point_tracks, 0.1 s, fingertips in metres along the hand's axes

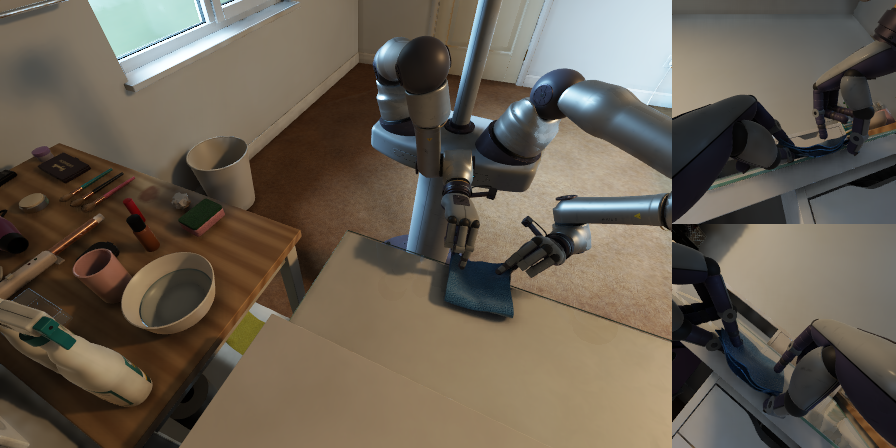R 268 80 720, -14 99 10, -16 7 -98, 26, tips 17 6 137, 23 59 138, 6 37 99, -11 30 89. L 359 103 704, -82 57 0, 24 34 91, 0, tips 15 -42 138, 23 -56 138, 6 -33 82, -11 -28 70. Camera 1358, -5 -69 -73
0: (467.7, 205.4, 0.708)
1: (455.6, 257.9, 0.743)
2: (459.9, 261.7, 0.698)
3 thumb: (0.017, 0.006, 0.137)
4 index: (0.023, 0.059, 0.138)
5 middle: (0.006, 0.037, 0.099)
6 ring: (-0.011, 0.030, 0.089)
10: (549.2, 239.4, 0.704)
11: (501.8, 272.1, 0.713)
12: (503.9, 270.2, 0.695)
13 thumb: (0.015, -0.042, 0.138)
14 index: (0.023, -0.056, 0.138)
15 middle: (0.006, -0.033, 0.082)
16 ring: (-0.011, -0.028, 0.070)

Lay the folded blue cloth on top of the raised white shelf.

0: (467.4, 205.3, 0.711)
1: (455.5, 257.7, 0.744)
2: (459.6, 261.3, 0.701)
3 thumb: (0.016, 0.006, 0.137)
4 index: (0.023, 0.054, 0.137)
5 middle: (0.005, 0.037, 0.099)
10: (549.2, 239.5, 0.704)
11: (501.8, 272.2, 0.713)
12: (504.0, 270.3, 0.695)
13 thumb: (0.020, -0.077, 0.122)
14 index: (0.020, -0.024, 0.120)
15 middle: (0.005, -0.032, 0.079)
16 ring: (-0.011, -0.028, 0.071)
